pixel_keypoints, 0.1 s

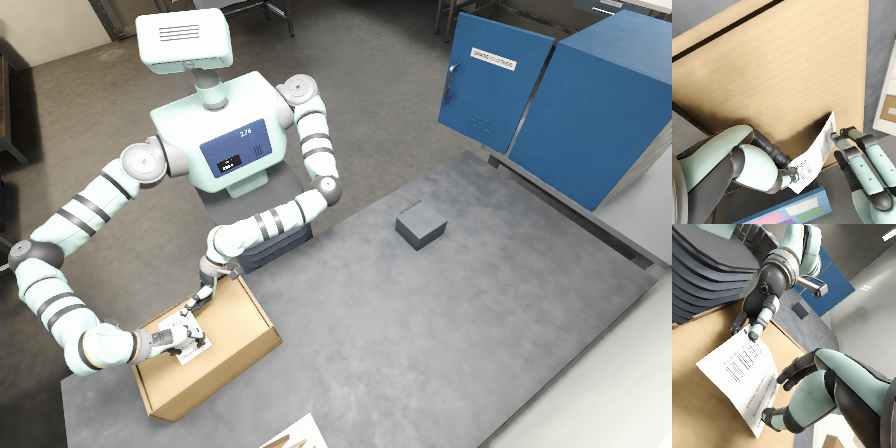R -345 284 777, 8 61 79, 87 -43 24, 33, tips 13 16 104, 18 62 105, 4 62 105. L -366 216 814, -56 67 -49, 11 -52 -84, 0, tips 13 -34 104, 17 -42 106, 3 -41 105. Base. Camera 925, -7 -60 -79

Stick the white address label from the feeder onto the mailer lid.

R328653503340690501365671503t500500500i500500500m500500500 L386577500t501484493i500509497m501504498 B500500500
